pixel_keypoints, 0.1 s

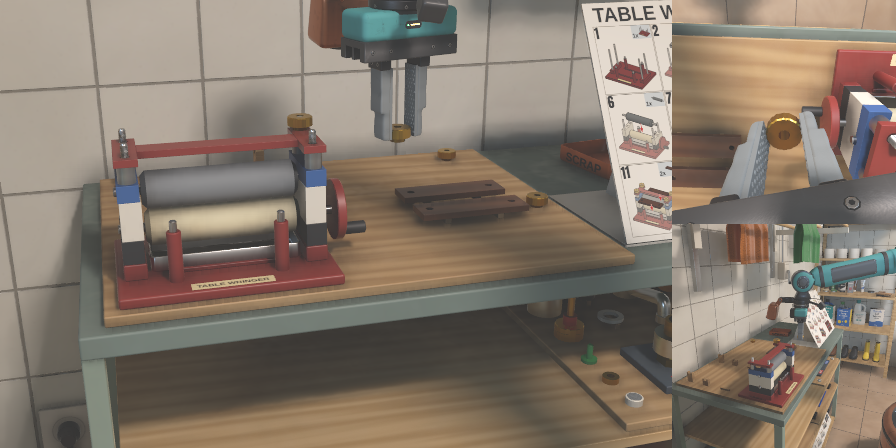R 65 -103 909, 1 94 35, -87 18 -46, 26. Camera 1149, -1 -94 -35

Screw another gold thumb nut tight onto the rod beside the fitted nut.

R499139477514311480483319475
